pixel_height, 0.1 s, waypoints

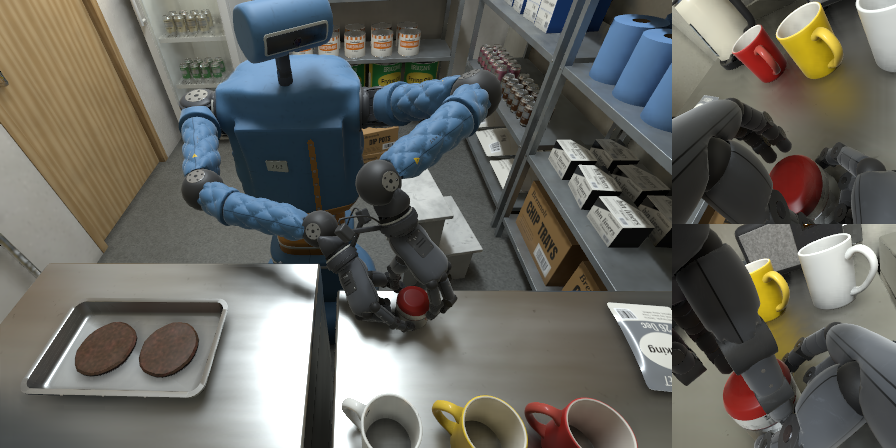R 102 578 353, 82 57 -6, -12 7 -99, 36, tips 17 11 124, 27 82 125, 6 45 63, -14 43 56. L 116 533 352, -1 100 0, -74 0 68, 65, tips 17 -5 124, 27 -86 125, 6 -87 125, -13 -40 67. Camera 600, -3 70 71, 100 5 0

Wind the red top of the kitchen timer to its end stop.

R404308022499500500485t502517498i499483497m500500500r500500500 L413297063500500500485t500491500i500505500m500505500r500500500
